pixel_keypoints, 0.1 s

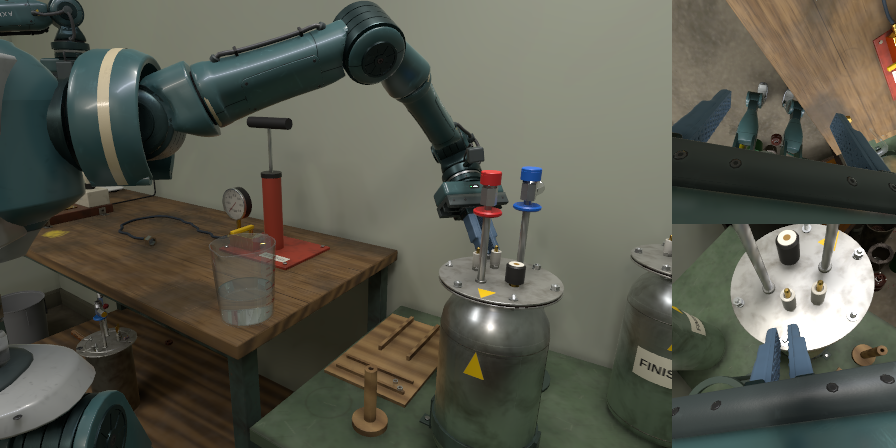R 249 41 726, 17 88 -44, -97 6 -24, 10. L -549 -229 956, 0 96 29, 99 -4 11, 110. Base. Camera 1231, 0 -96 -29

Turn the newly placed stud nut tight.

R636445504656537498644538505 L238253500279341500216342500 B500500500
